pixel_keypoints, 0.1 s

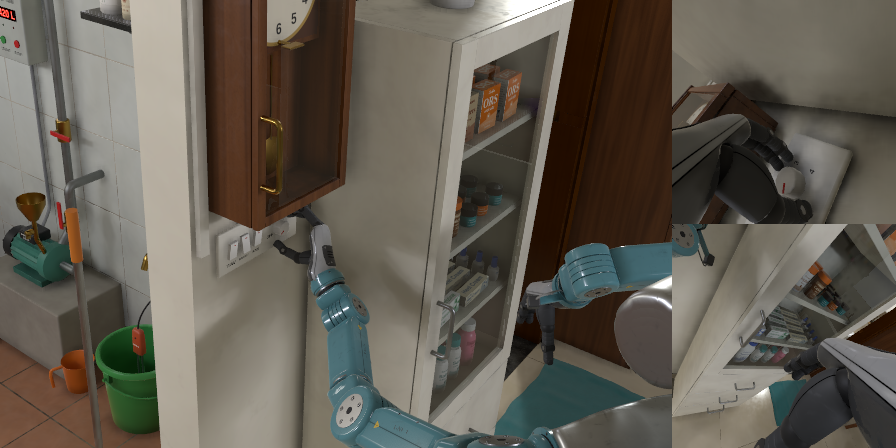R 343 193 1407, -5 88 47, -15 -47 87, 96, tips 15 -12 123, 21 106 124, 4 106 125. L -100 11 1598, -80 -31 51, -30 95 10, 47, tips 15 -16 124, 24 -77 126, 6 -78 125. Camera 2044, 5 -88 -47

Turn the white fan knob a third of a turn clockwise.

L497537500443529500452486500t500495500i500506500m500506500
